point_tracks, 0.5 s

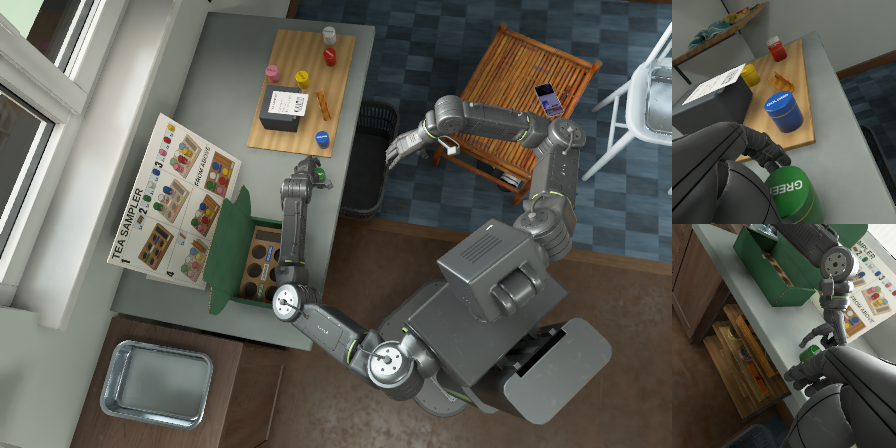R 201 -176 1244, 10 30 95, -97 25 2, 81, tips 13 -10 103, 18 89 104, 3 90 105, -11 90 102, -24 88 86. L -53 -148 1359, 33 19 93, 20 94 -26, 58, tips 13 -4 105, 20 -74 105, 5 -75 105, -8 -34 55, -18 -33 50. Base. Camera 2095, -10 -29 -95
0: (409.9, 139.3, 1.130)
1: (424.8, 155.1, 1.243)
2: (389.8, 164.4, 1.245)
3: (0.013, -0.010, 0.103)
4: (0.018, 0.089, 0.104)
5: (0.003, 0.090, 0.105)
6: (-0.011, 0.090, 0.102)
7: (-0.024, 0.088, 0.086)
10: (301.9, 161.9, 1.248)
11: (320.1, 186.1, 1.348)
12: (315.1, 162.6, 1.369)
13: (0.013, -0.004, 0.105)
14: (0.020, -0.074, 0.105)
15: (0.005, -0.075, 0.105)
16: (-0.008, -0.034, 0.055)
17: (-0.018, -0.033, 0.050)
base: (0.000, 0.000, 0.000)

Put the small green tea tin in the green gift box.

0: (409.8, 139.3, 1.130)
1: (424.8, 155.1, 1.243)
2: (389.7, 164.4, 1.245)
10: (316.8, 157.8, 1.240)
11: (318.7, 185.8, 1.346)
12: (317.0, 161.6, 1.366)
13: (0.012, -0.004, 0.105)
16: (-0.008, -0.034, 0.054)
